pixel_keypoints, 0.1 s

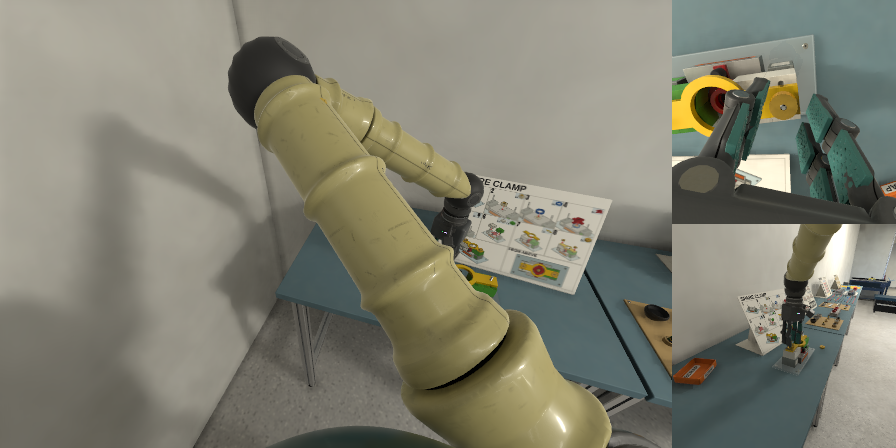R 301 100 778, 0 78 63, -74 -42 52, 38. Base. Camera 698, 0 -78 -63

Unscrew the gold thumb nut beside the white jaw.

R611510517609564515592550515
